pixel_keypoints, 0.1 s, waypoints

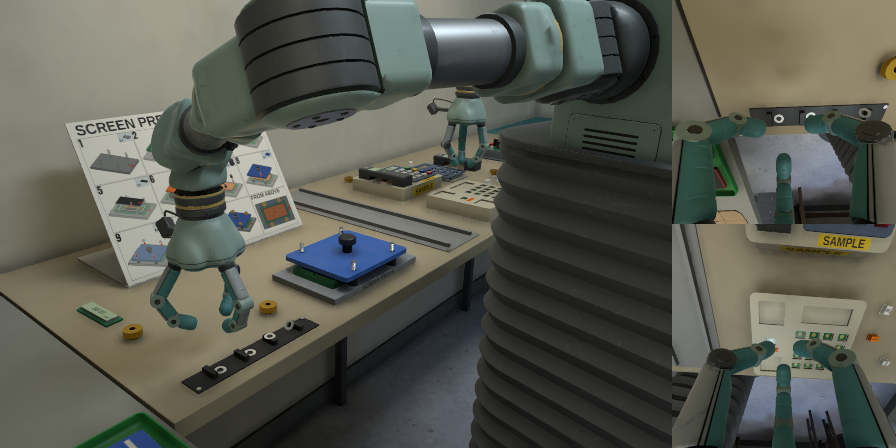R 305 -154 1346, -1 94 34, 92 -13 38, 25, tips 0 -20 147, 18 10 147, -18 10 146. L -155 129 721, 5 95 30, 22 -30 93, 46, tips 0 33 136, 26 -15 132, -26 -15 132. Base. Camera 1229, 0 -94 -34

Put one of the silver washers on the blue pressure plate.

R629328500618405502631402499t500501500i500499500m500500500 L367547505387659501368695506t500498498i497502498m503503498 B500500500
